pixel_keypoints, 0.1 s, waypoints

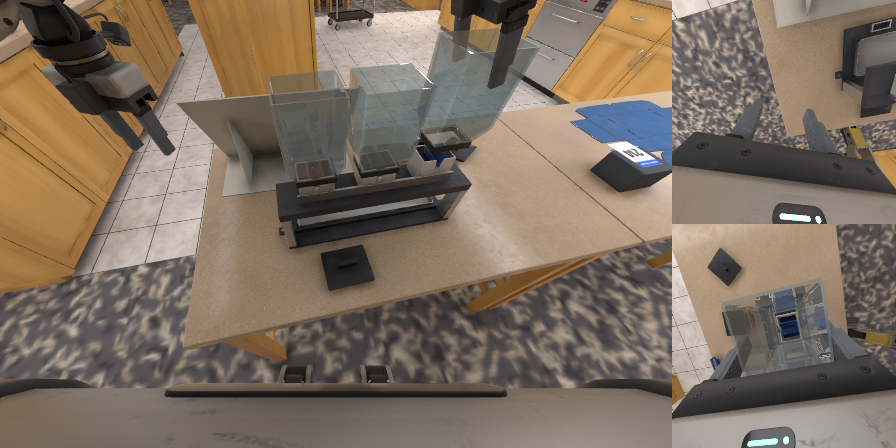R 229 -260 363, 31 50 81, 22 79 -57, 96. L -330 -141 397, 0 58 82, 98 18 -13, 56. Base. Head 0 54. Camera 1292, 0 -58 -81

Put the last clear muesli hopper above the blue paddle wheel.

R652124517616250503651288525 L253264498333384500296376501 B500500500
